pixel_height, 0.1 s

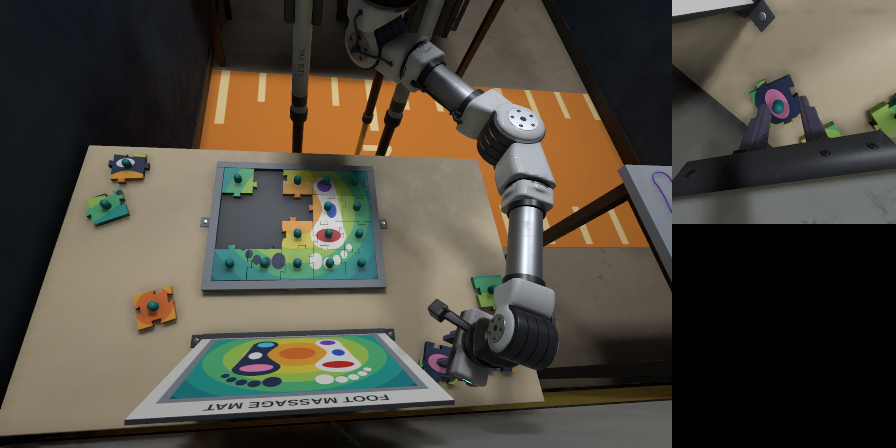R 289 646 59, -1 100 1, 40 0 92, 36. Base. Camera 711, 11 89 43, 99 -12 0

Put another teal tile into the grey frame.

R451360060499500500500 B500500500
